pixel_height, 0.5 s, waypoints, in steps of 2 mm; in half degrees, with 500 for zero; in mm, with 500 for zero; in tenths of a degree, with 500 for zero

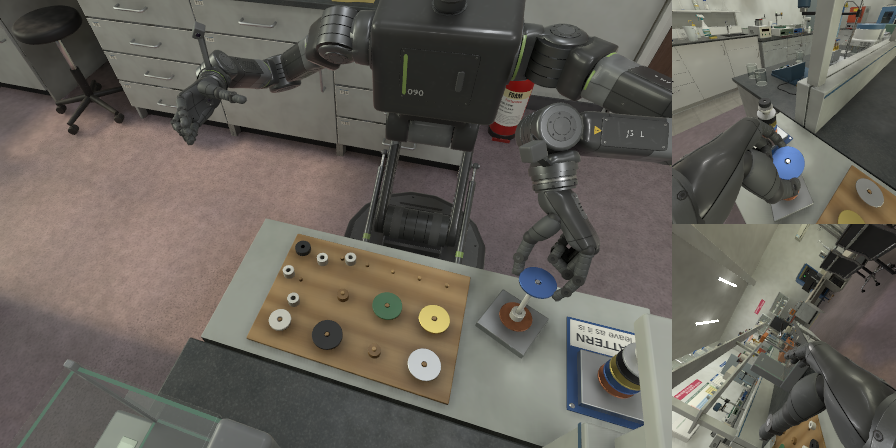R -251 469 643, 64 -15 -75, -76 -2 -65, 96, tips 15 -12 123, 21 106 124, 4 106 125, -13 107 122, -28 104 102. L 278 563 324, -39 82 -42, -71 2 71, 32, tips 15 -15 124, 15 -78 125, 6 -45 64, -10 -43 57, -22 -41 52. Base. Camera 1513, -4 78 62, 100 5 0

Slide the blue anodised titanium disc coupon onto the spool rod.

R212111522 L528296449501500500485t501492499i501507499m500500500r500501500l501501501 B500500500
